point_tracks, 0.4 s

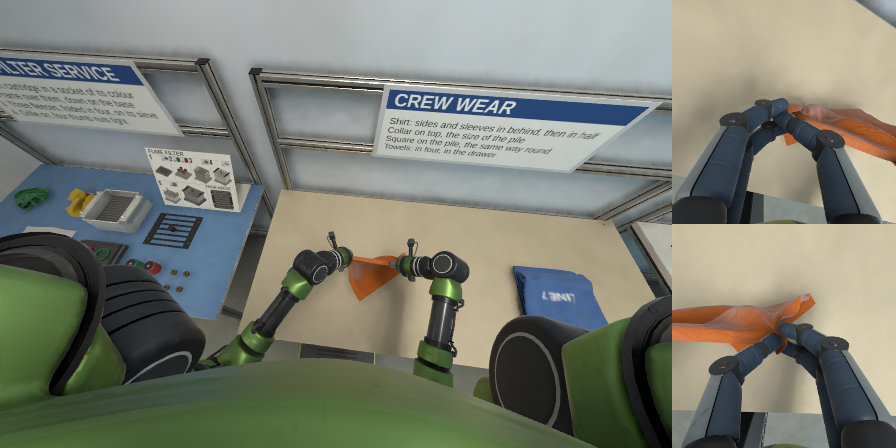R 239 144 814, 5 12 99, 100 -4 -5, 0, tips 0 -11 145, 12 3 146, -12 2 146. L 15 113 817, 6 6 100, 98 -21 -4, 0, tips 0 -4 142, 12 -4 147, -12 4 142. Base. Head 6 60. Camera 1828, 0 -50 -87
0: (410.1, 265.0, 0.695)
1: (397.9, 262.8, 0.814)
2: (403.5, 262.6, 0.813)
3: (0.000, -0.011, 0.145)
4: (0.012, 0.003, 0.146)
5: (-0.012, 0.002, 0.146)
10: (337.8, 256.9, 0.698)
11: (341.8, 253.4, 0.817)
12: (336.5, 254.5, 0.818)
13: (0.000, -0.004, 0.142)
14: (0.012, -0.004, 0.147)
15: (-0.012, 0.004, 0.142)
base: (0.000, 0.000, 0.000)
head: (0.099, 1.051)

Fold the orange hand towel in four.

0: (416.6, 252.5, 0.650)
1: (403.1, 247.2, 0.770)
2: (409.0, 246.7, 0.769)
3: (0.000, 0.022, 0.123)
4: (0.012, -0.022, 0.130)
5: (-0.012, -0.025, 0.130)
10: (338.1, 243.0, 0.652)
11: (342.3, 237.5, 0.772)
12: (336.6, 238.8, 0.773)
13: (0.000, -0.030, 0.122)
14: (0.012, 0.024, 0.130)
15: (-0.012, 0.020, 0.132)
head: (0.096, 1.051)
